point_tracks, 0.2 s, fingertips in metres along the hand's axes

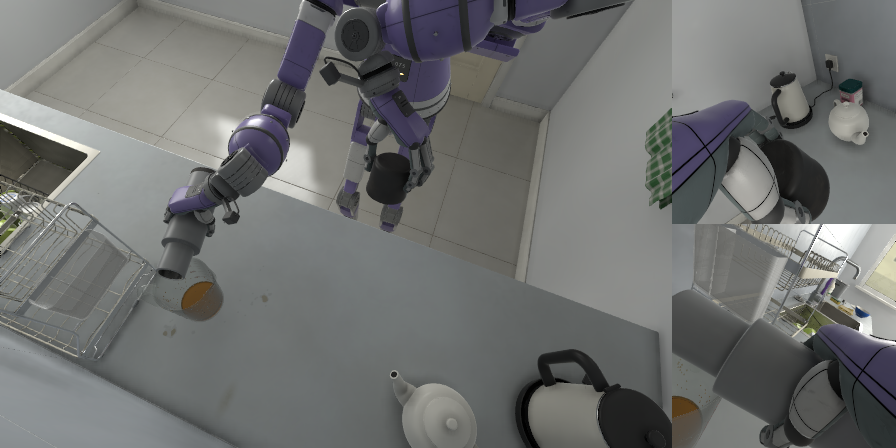R -318 11 749, -23 58 78, -97 -19 -15, 46, tips 15 13 125, 20 78 124, 4 70 125, -13 75 122. L 94 -88 593, -11 70 70, -82 -47 34, 65, tips 16 -7 124, 21 -86 125, 4 -88 125, -12 -82 122. Camera 835, 2 -48 -88
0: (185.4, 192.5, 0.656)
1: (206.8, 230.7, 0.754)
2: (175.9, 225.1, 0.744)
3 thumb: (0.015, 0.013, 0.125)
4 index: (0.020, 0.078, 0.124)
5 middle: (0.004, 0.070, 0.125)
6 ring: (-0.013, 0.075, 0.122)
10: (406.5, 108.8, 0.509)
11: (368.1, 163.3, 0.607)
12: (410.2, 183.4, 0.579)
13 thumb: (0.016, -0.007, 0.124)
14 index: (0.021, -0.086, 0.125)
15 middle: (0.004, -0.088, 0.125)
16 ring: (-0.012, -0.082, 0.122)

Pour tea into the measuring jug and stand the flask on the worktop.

0: (184.1, 192.8, 0.651)
1: (203.1, 229.2, 0.751)
2: (179.0, 225.0, 0.743)
3 thumb: (0.017, 0.060, 0.114)
4 index: (0.020, 0.048, 0.117)
5 middle: (0.005, 0.056, 0.120)
6 ring: (-0.012, 0.066, 0.120)
10: (406.8, 108.2, 0.509)
11: (372.0, 164.5, 0.605)
12: (406.5, 181.0, 0.581)
13 thumb: (0.021, -0.068, 0.101)
14 index: (0.019, -0.047, 0.116)
15 middle: (0.005, -0.067, 0.121)
16 ring: (-0.012, -0.073, 0.120)
